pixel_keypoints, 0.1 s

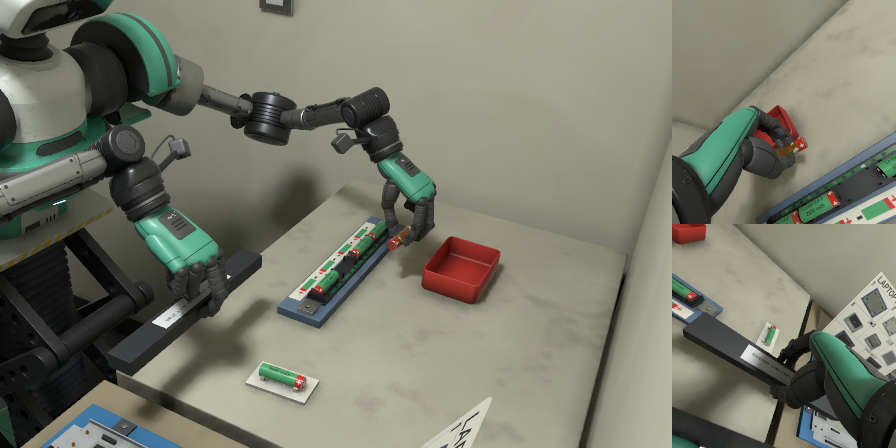R -188 102 907, -7 87 49, 89 28 -37, 30, tips 15 22 124, 23 67 126, 6 67 125, -10 43 55, -22 42 51. L 113 18 1145, -8 87 49, -85 -32 43, 12, tips 15 -32 124, 23 -58 126, 7 -59 125, -10 -43 56, -22 -41 51. Base. Camera 651, 6 -87 -48

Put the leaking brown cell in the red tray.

R357496500349605497370618503t502528491i498485495m499487495r500500500l500500500 L607419508591510506601516509t503471488i498516493m499512494r500501500l501500500 B500500500
